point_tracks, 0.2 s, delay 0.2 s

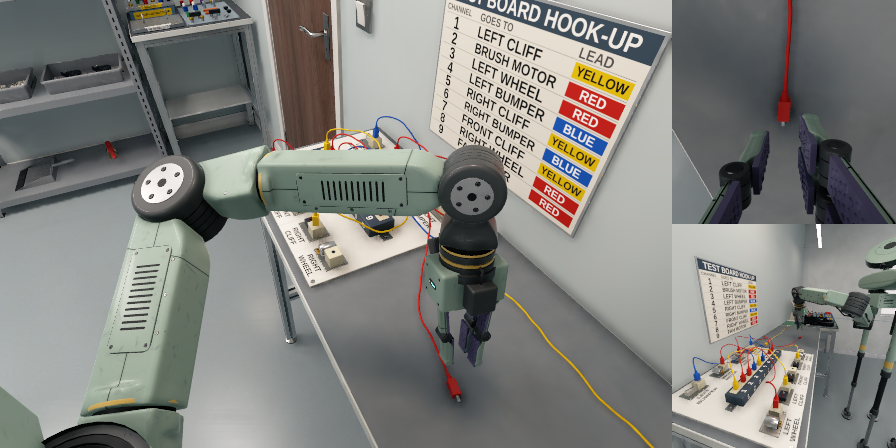R 169 171 552, 9 88 48, 97 -18 15, 22. Base. Camera 593, -4 -75 -66
0: (463.6, 276.3, 0.494)
1: (443.6, 350.7, 0.548)
2: (471.9, 343.8, 0.555)
base: (0.000, 0.000, 0.000)

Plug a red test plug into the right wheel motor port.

0: (462.5, 280.9, 0.501)
1: (442.3, 353.6, 0.555)
2: (470.6, 347.4, 0.561)
